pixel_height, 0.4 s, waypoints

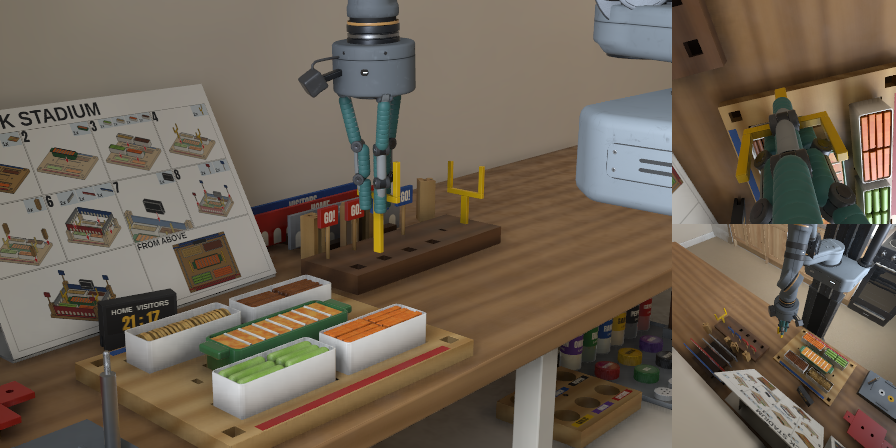R 50 305 1214, 3 100 3, 97 -2 -25, 13. Base. Camera 456, 0 27 96, 100 0 0

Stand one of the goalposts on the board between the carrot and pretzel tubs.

R351224142499500500497
